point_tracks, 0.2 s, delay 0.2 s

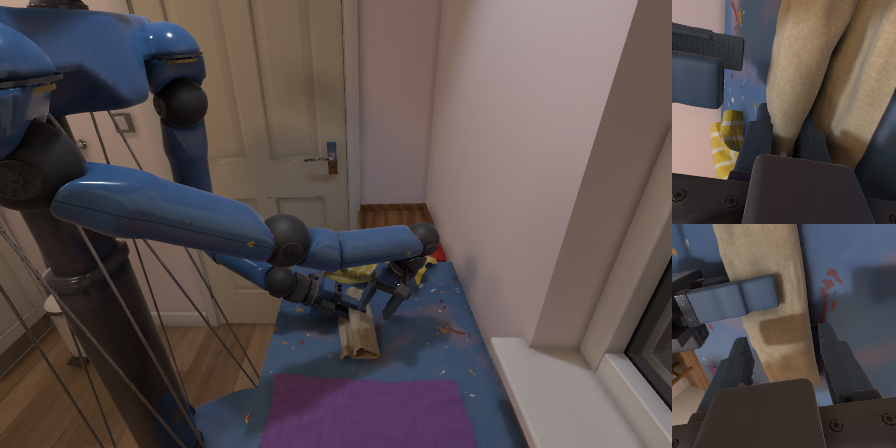R 95 211 875, -43 79 43, 90 36 23, 59. L 60 231 931, 89 39 24, -46 79 42, 23. Base. Camera 1504, -5 -87 -48
0: (397.7, 272.3, 0.824)
1: (359.2, 302.7, 0.866)
2: (387.1, 312.5, 0.885)
10: (316.8, 294.9, 0.902)
11: (353.8, 315.7, 0.940)
12: (361.6, 304.8, 0.922)
base: (0.000, 0.000, 0.000)

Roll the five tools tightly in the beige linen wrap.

0: (397.3, 271.8, 0.826)
1: (358.6, 301.9, 0.868)
2: (386.3, 312.0, 0.887)
10: (316.7, 294.9, 0.902)
11: (353.8, 315.6, 0.939)
12: (361.4, 304.9, 0.922)
